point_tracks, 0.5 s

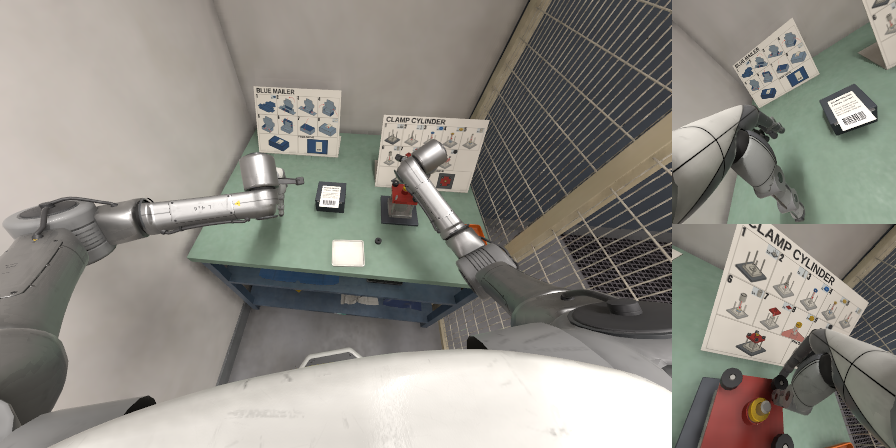R 308 -159 872, -2 58 82, 50 -70 51, 9, tips 16 33 134, 17 69 135, 7 48 70, -11 45 62. L -173 -86 732, 0 58 81, 16 80 -57, 104, tips 9 10 133, 25 -112 135, 6 -113 135, -11 -113 131. Base. Camera 756, 0 -58 -82
0: (424.6, 156.9, 0.774)
1: (412.8, 184.4, 0.864)
2: (415.3, 179.9, 0.879)
3: (0.016, 0.033, 0.134)
4: (0.017, 0.069, 0.135)
5: (0.007, 0.048, 0.070)
6: (-0.011, 0.045, 0.062)
10: (274.0, 168.1, 0.634)
11: (282.5, 211.4, 0.696)
12: (281.7, 183.4, 0.767)
13: (0.009, 0.010, 0.133)
14: (0.025, -0.112, 0.135)
15: (0.006, -0.113, 0.135)
16: (-0.011, -0.113, 0.131)
base: (0.000, 0.000, 0.000)

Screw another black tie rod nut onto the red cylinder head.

0: (423.9, 156.2, 0.771)
1: (410.9, 182.9, 0.865)
2: (417.1, 180.1, 0.874)
3: (0.015, 0.032, 0.134)
4: (0.017, 0.070, 0.135)
5: (0.007, 0.048, 0.071)
10: (273.8, 168.2, 0.634)
11: (282.4, 211.5, 0.696)
12: (281.6, 183.5, 0.767)
